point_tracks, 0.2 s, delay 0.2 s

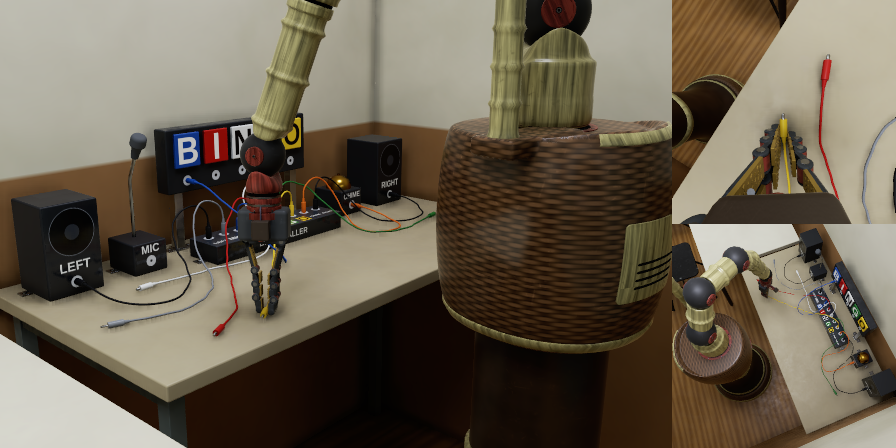R -131 146 1365, 0 98 19, -100 -1 8, 10. Base. Camera 1308, 0 -96 -27
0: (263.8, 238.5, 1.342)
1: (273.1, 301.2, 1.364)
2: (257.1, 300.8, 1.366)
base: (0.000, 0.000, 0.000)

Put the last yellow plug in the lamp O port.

0: (266.8, 215.7, 1.351)
1: (272.4, 278.4, 1.372)
2: (262.1, 277.9, 1.375)
base: (0.000, 0.000, -0.001)
